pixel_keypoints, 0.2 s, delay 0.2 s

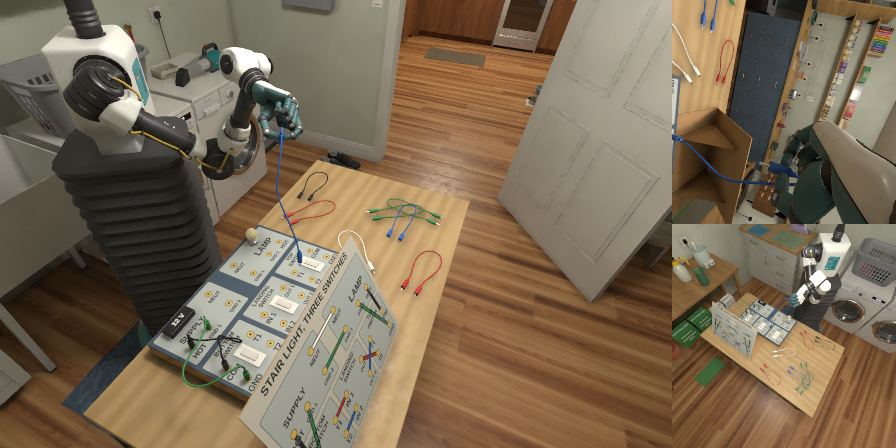R -124 -193 845, 4 94 -33, 99 -1 10, 1, tips 18 35 106, 20 57 108, 7 45 62, -10 43 56, -22 42 50. Base. Camera 830, 3 -74 -67

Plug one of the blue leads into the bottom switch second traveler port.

R446309501443373501449373500t502509496i500491494m500500501r500500500l501500500 B528525424
